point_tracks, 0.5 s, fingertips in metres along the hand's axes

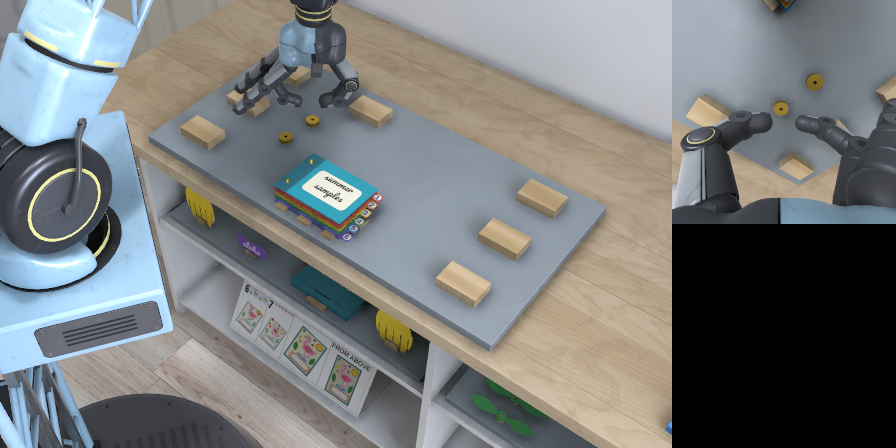R -46 -215 1454, -5 69 72, -100 -1 -6, 28, tips 0 -27 158, 30 125 157, 0 25 160, -30 125 157. Camera 973, 0 -69 -72
0: (311.4, 46.0, 1.367)
1: (323.0, 103.2, 1.455)
2: (296.2, 102.8, 1.452)
3 thumb: (0.000, -0.027, 0.158)
4 index: (0.030, 0.125, 0.157)
5 middle: (0.000, 0.025, 0.160)
6 ring: (-0.030, 0.125, 0.157)

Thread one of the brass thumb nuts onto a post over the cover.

0: (311.2, 57.4, 1.392)
1: (322.2, 111.6, 1.483)
2: (296.6, 114.7, 1.473)
3 thumb: (0.000, -0.026, 0.158)
5 middle: (0.000, 0.024, 0.160)
6 ring: (-0.030, 0.124, 0.157)
